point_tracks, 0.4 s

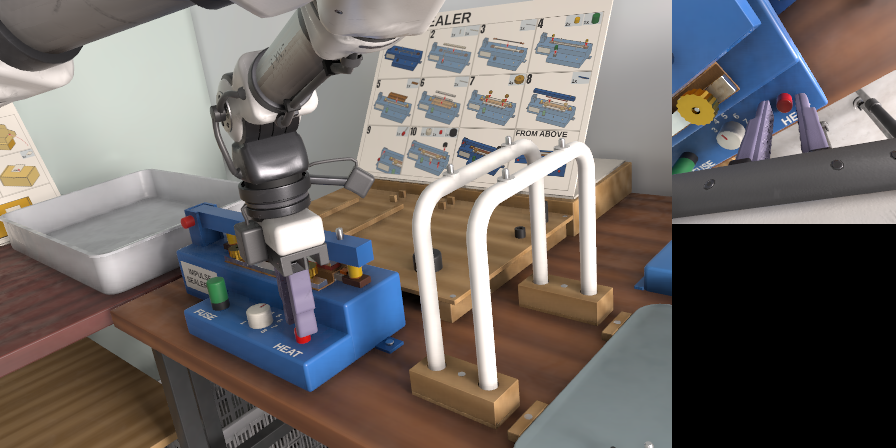R -38 97 648, 15 93 33, 40 25 -88, 23. Base. Camera 328, -15 -93 -33
0: (278.2, 208.1, 0.609)
1: (291.8, 308.4, 0.668)
2: (306.3, 324.3, 0.629)
base: (0.000, 0.000, 0.000)

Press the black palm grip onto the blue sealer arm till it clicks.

0: (282.9, 127.5, 0.597)
1: (296.4, 236.7, 0.656)
2: (311.4, 248.4, 0.618)
